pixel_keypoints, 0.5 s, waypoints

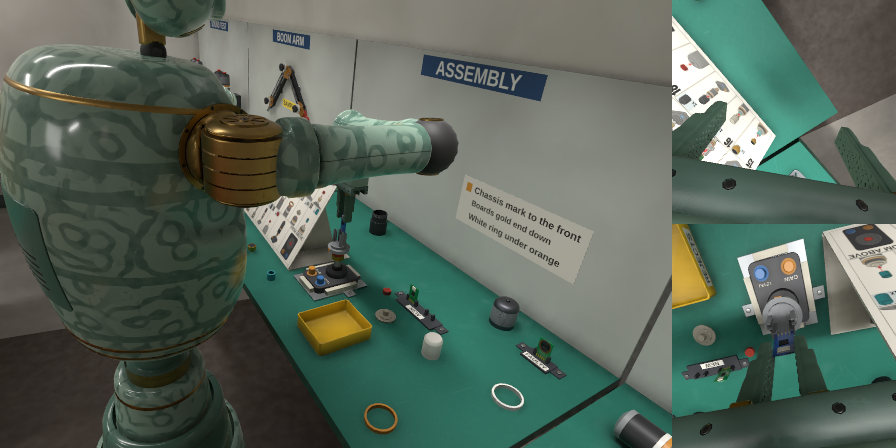R 20 -22 1039, -8 90 44, -48 -42 77, 21. L -343 -161 1282, -8 89 44, -93 -22 28, 110. Base. Camera 623, 8 -90 -44

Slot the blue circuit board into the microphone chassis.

R512423505510496508503487502 L385361500 B500500500
